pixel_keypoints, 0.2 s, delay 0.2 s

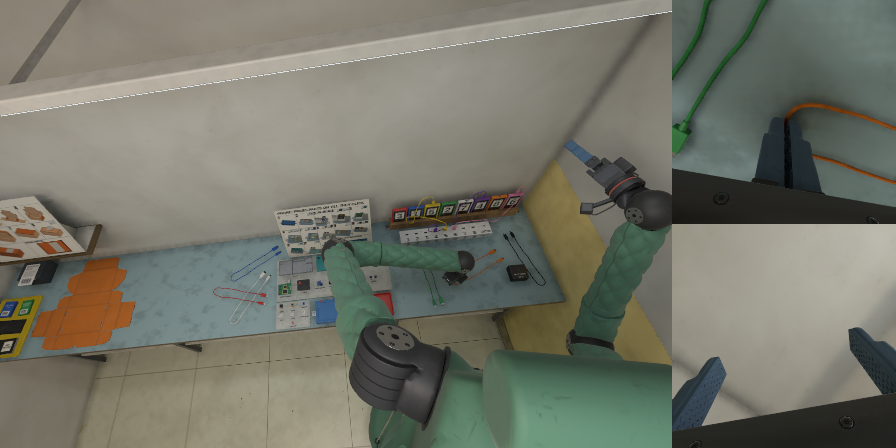R 636 -183 824, -26 -73 63, -81 -19 -55, 110. L 518 253 1417, 11 50 86, 82 -53 21, 3. Base. Camera 1422, -11 -51 -85

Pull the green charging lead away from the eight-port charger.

R779439500 L619569502617580504610588501 B500500500
